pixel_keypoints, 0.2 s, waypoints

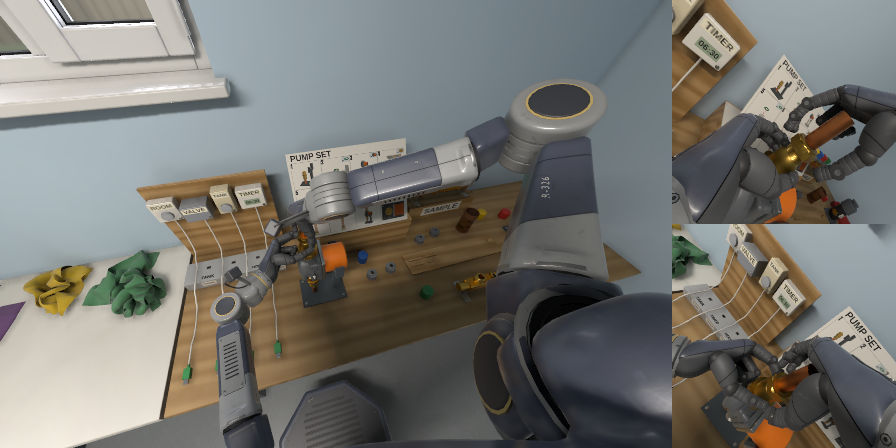R -81 28 577, 1 66 75, -57 -62 55, 56, tips 15 11 125, 24 82 125, 7 82 125, -10 40 66, -22 40 59. L -79 55 608, 94 -25 22, 33 72 -61, 29, tips 15 -27 124, 24 -70 125, 5 -70 125, -10 -43 56, -22 -42 51. Base. Head -14 49. Camera 789, 0 -66 -75

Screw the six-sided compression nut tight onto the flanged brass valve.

R462464502477524514458506490t500500500i500500500m500500500r500500500l500500500 L426547500472536508469521493t505470489i498514496m500516494r500501500l500500500 B500500500
